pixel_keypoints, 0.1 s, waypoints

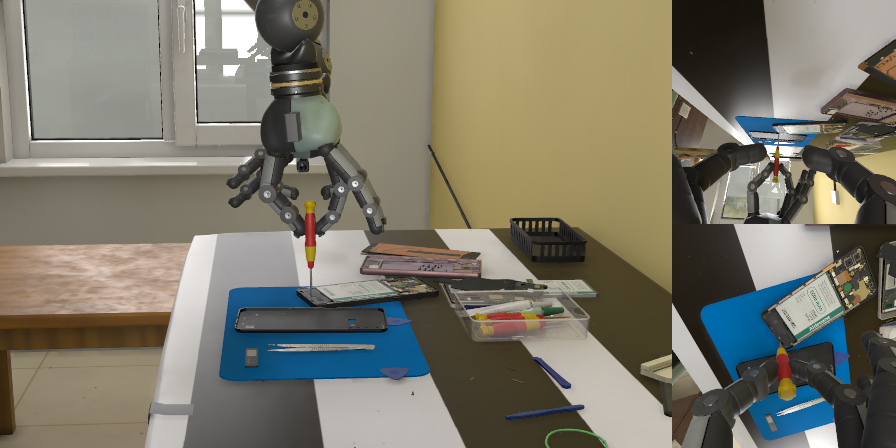R -30 -2 1139, 9 98 19, 99 -7 -14, 5, tips 0 -12 144, 23 78 145, 0 11 146, -23 78 145. L -36 -36 1350, 4 84 -54, 100 -1 5, 29, tips 0 25 129, 23 -102 129, 0 -22 131, -23 -103 129. Base. Camera 1051, 0 -97 -22

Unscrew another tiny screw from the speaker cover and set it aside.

R463341496465496496481493501t500518491i500500499m500471484r500500500 L471356500492459501453459501t500501500i500500500m500500500r500501501 B500499500
